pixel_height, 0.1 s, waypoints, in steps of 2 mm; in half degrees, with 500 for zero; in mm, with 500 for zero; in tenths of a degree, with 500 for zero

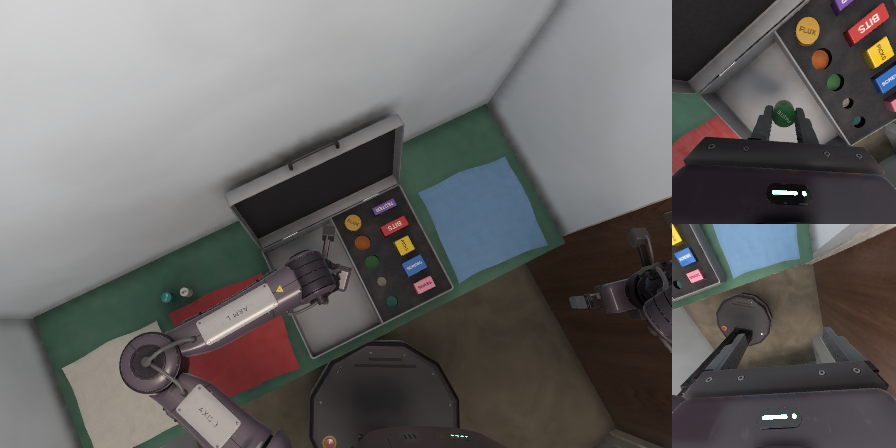R 504 976 43, 0 100 0, 97 0 24, 110. L -21 1179 112, 5 98 20, 96 0 -27, 31. Base. Camera 2110, 0 98 18, 100 0 0

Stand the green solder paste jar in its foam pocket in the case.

R605293567500501500500 L352262467500501500495 B500500500
